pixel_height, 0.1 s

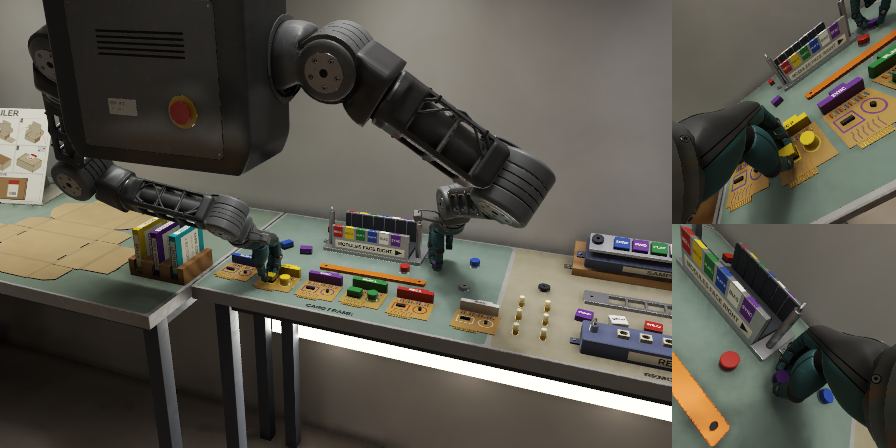R 243 632 1301, -1 100 0, 2 0 100, 17, tips 15 29 124, 23 61 125, 7 61 125, -10 42 57. L -153 631 1236, 5 99 10, -38 11 -92, 12, tips 14 -33 123, 24 -61 125, 5 -61 125, -10 -43 56. Base. Camera 650, 0 38 93, 100 0 0

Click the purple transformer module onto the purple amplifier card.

R436261018500500500485t501513497i499494497m500494498r500501499 L265279004499500502488t505469486i497516494m500516492r500500500 B500500500
